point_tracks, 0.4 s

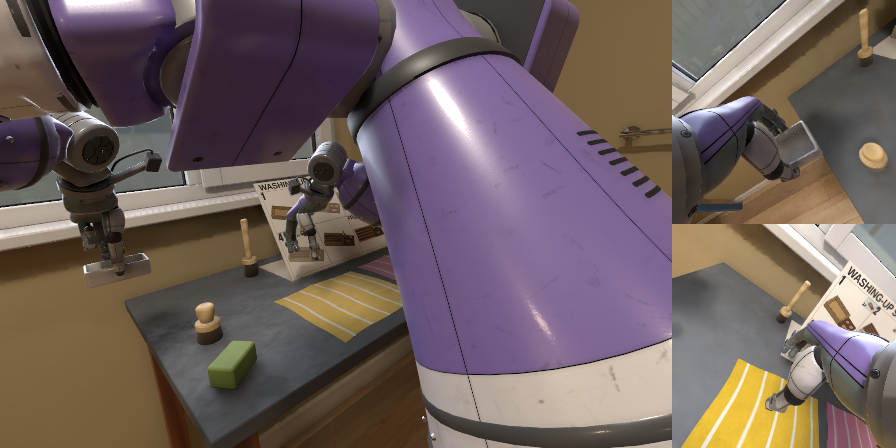R -76 61 754, 8 98 21, -61 -12 78, 74, tips 15 2 124, 24 91 125, 7 91 125, -10 40 66. L -370 65 548, 8 97 21, 63 11 -77, 53, tips 15 -12 124, 23 -80 125, 6 -81 125, -10 -43 56. Base. Camera 329, -8 -97 -21
0: (297.0, 198.0, 0.729)
1: (313.8, 253.1, 0.717)
2: (292.0, 245.8, 0.791)
3: (0.015, 0.002, 0.124)
4: (0.024, 0.091, 0.125)
5: (0.007, 0.091, 0.125)
6: (-0.010, 0.040, 0.066)
10: (98.6, 190.4, 0.522)
11: (118.1, 266.0, 0.519)
12: (113.2, 257.1, 0.576)
13: (0.015, -0.012, 0.124)
14: (0.023, -0.080, 0.125)
15: (0.006, -0.081, 0.125)
16: (-0.010, -0.043, 0.056)
base: (0.000, 0.000, 0.000)

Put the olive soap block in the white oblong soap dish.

0: (295.1, 199.0, 0.716)
1: (311.6, 254.4, 0.709)
2: (290.7, 248.1, 0.772)
3: (0.015, 0.007, 0.124)
4: (0.024, 0.085, 0.125)
5: (0.007, 0.086, 0.125)
10: (98.6, 190.4, 0.522)
11: (117.8, 265.0, 0.525)
12: (113.5, 257.9, 0.570)
13: (0.016, -0.027, 0.123)
14: (0.023, -0.072, 0.125)
15: (0.006, -0.073, 0.123)
16: (-0.010, -0.042, 0.057)
